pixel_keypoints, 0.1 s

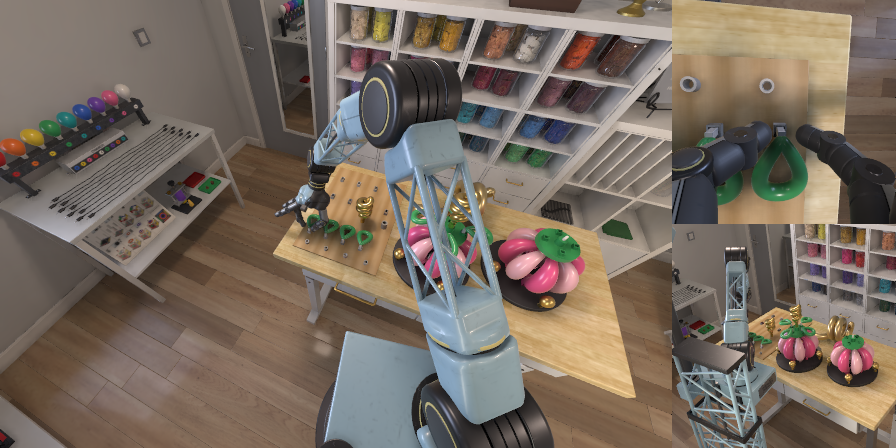R -106 1 990, -22 75 63, -90 -40 16, 22, tips 0 -24 176, 30 122 159, 0 22 178, -30 125 157. Base. Camera 848, 0 -61 -79

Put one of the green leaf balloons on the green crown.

R478465513476503513469499511t500505500i500503497m500494500r500500501 B500500500
